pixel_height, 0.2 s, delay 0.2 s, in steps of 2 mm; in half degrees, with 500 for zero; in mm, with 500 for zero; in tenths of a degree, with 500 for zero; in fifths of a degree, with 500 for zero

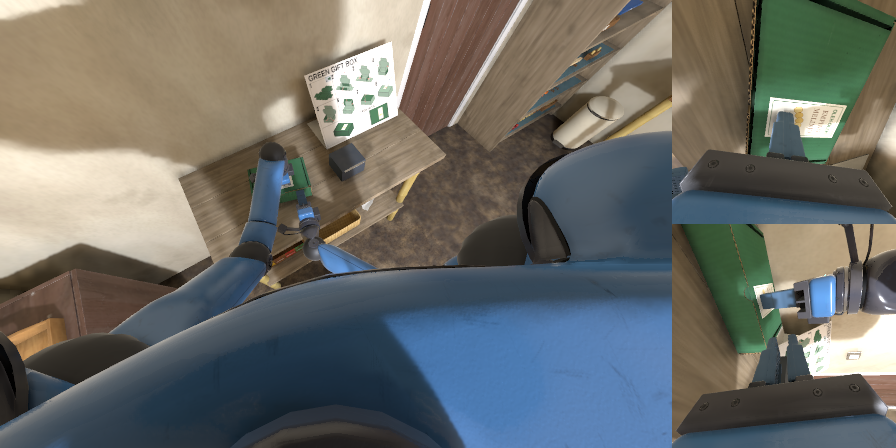R -127 709 413, -28 17 95, -5 -99 16, 14. L -203 751 502, -7 97 23, -27 -24 93, 0. Base. Head -16 67. Camera 1635, 0 92 39, 100 0 0

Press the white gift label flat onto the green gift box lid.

R307194472500500500540 L279177459500500500540 B500500500
